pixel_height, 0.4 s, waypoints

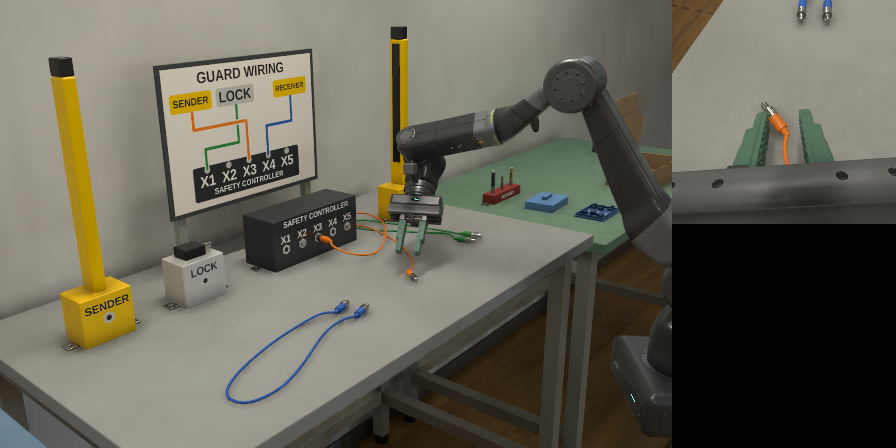R 135 511 1381, -24 67 -70, -95 0 32, 29. Base. Camera 569, -1 31 95, 100 3 0

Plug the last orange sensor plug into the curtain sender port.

R405253049500467500500 B500500500
